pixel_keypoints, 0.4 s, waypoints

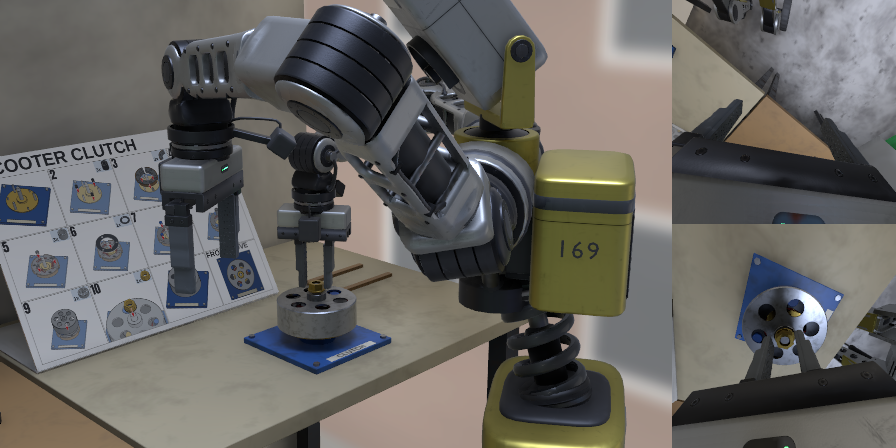R -33 90 1515, 1 96 28, 98 4 -18, 30. L -138 43 1016, 1 96 28, -27 27 -92, 110. Base. Camera 618, -1 -96 -28

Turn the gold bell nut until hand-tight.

R478475500465584492494578508 L367396500 B500500500
